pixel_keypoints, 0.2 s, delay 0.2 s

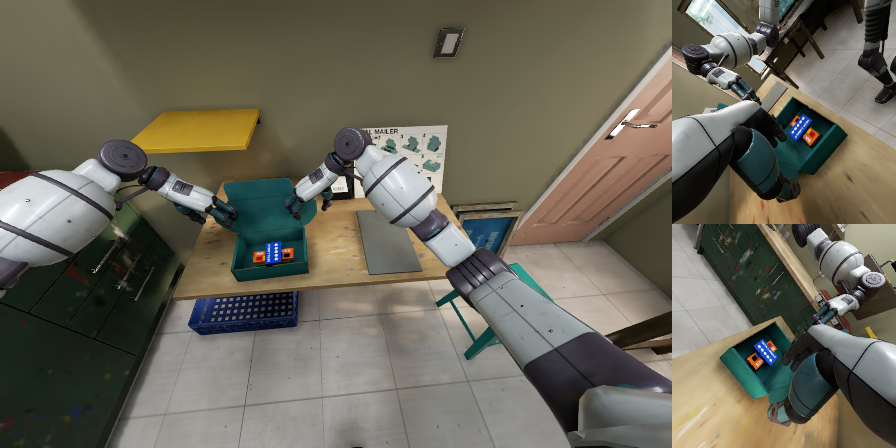R -80 -45 725, -13 51 85, -92 26 -29, 72, tips 22 12 153, 30 105 155, 6 104 155. L -377 -10 697, 4 50 87, -100 -6 8, 72, tips 21 -12 153, 30 -104 155, 6 -104 155. Base. Head -4 47. Camera 1489, 0 -68 -73

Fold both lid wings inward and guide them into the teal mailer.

R478429534484462528463475512t500501500i500499500m500499500 L355445534371479535391487511t501499500i500501500m500501500 B500500500
